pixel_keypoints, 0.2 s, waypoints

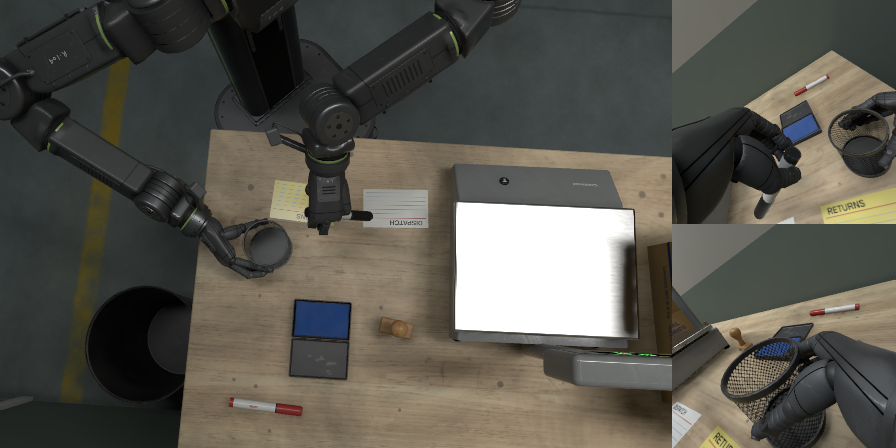R -131 40 998, 89 -3 45, 11 98 -15, 75, tips 13 -4 105, 18 84 106, 3 82 106, -10 80 103, -23 83 89. L -34 -17 898, -13 22 97, -12 -97 21, 10, tips 13 -26 104, 20 -48 105, 5 -51 105, -8 -35 47, -18 -35 43. Camera 1052, 0 -16 -99

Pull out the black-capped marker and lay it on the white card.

R363536500426499499431563501t501527502i499483503m500494500r500497500l500501500 L498449546502467540503483543t501488496i499505498m500507497r500500500l501501501
